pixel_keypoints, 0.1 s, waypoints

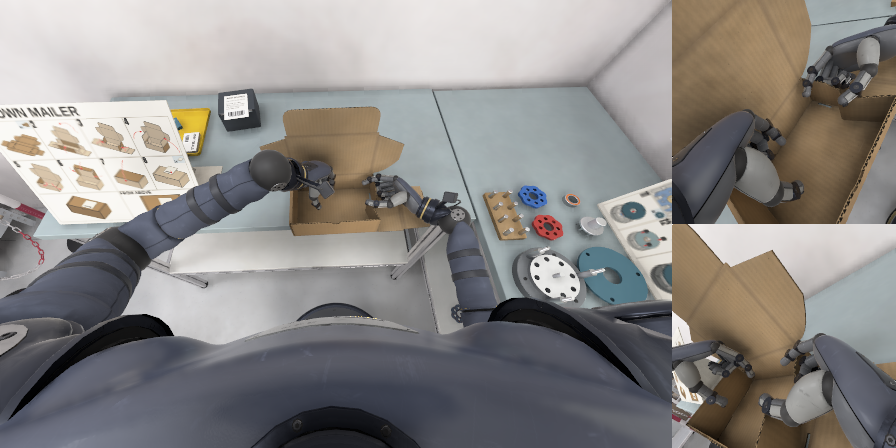R 90 -79 636, -97 16 16, -9 -92 37, 28, tips 27 21 124, 20 85 126, 6 43 73, -10 40 65, -21 39 59. L -30 -76 624, 12 50 86, -48 79 -39, 34, tips 15 -13 125, 15 -81 126, 6 -43 74, -10 -40 66, -22 -39 59. Base. Head -2 64. Camera 1448, 0 -44 -90

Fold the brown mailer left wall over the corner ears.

R576448519533474514531447520t488489501i495500500m500500499r500500500l500500499 L481428582484482569494457571t500500500i500500500m500500500r500500500l501500499 B499500500
